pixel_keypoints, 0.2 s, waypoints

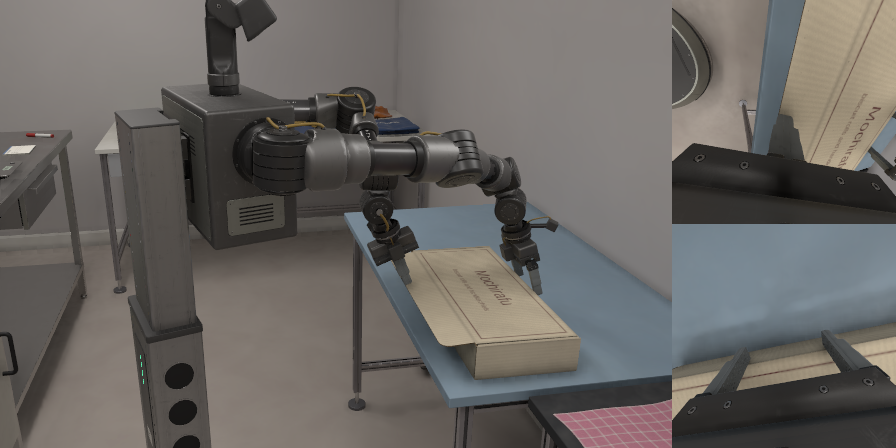R 474 140 1660, 30 88 37, 15 34 -93, 100. L 173 134 1652, 38 85 37, 91 -41 0, 0. Base. Camera 776, -1 -94 -34

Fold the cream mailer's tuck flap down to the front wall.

R679521501678570501699599501 L553521501575579502565586501 B500500500
